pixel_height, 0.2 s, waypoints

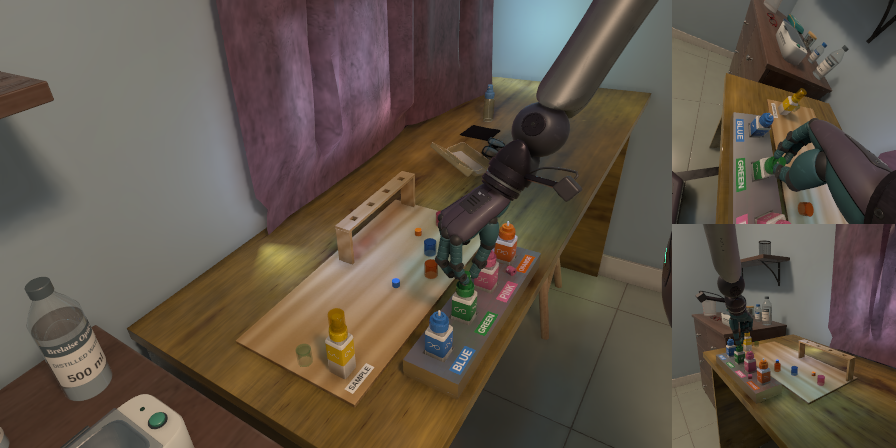R 158 511 630, 0 100 0, -95 0 -32, 6, tips 16 37 124, 24 57 125, 5 58 125, -10 43 56, -22 42 51. Base. Camera 635, -5 54 84, 100 9 0

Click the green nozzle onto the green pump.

R467269128500499500505t500497500i500504500m500504500r500500500l500500500 B500500500
